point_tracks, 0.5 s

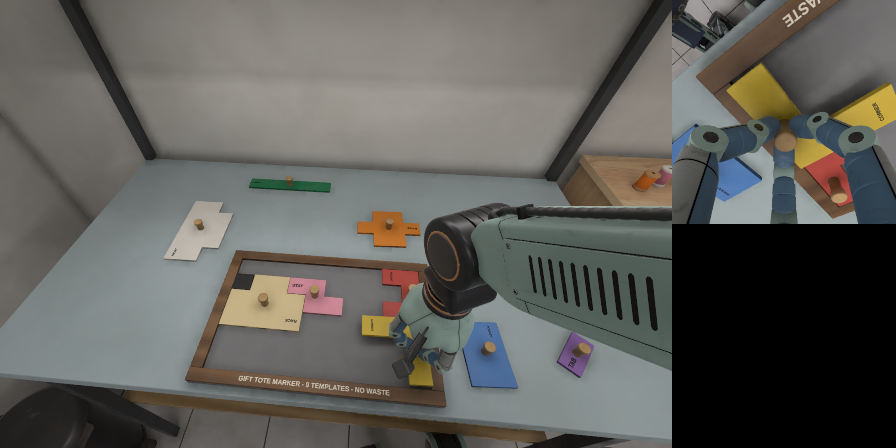R 132 191 481, -1 67 74, -35 -69 63, 9, tips 0 -12 146, 12 7 146, -10 6 146. Base. Camera 528, 0 -68 -73
0: (438.9, 308.4, 0.393)
1: (423.9, 352.8, 0.472)
2: (414.4, 335.5, 0.490)
3: (0.000, -0.012, 0.146)
4: (0.012, 0.007, 0.146)
5: (-0.010, 0.006, 0.146)
base: (0.000, 0.000, 0.000)

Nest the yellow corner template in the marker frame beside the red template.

0: (437.6, 313.5, 0.400)
1: (420.7, 353.1, 0.483)
2: (414.5, 341.1, 0.495)
3: (0.000, -0.003, 0.142)
4: (0.000, 0.000, 0.140)
5: (0.002, -0.001, 0.139)
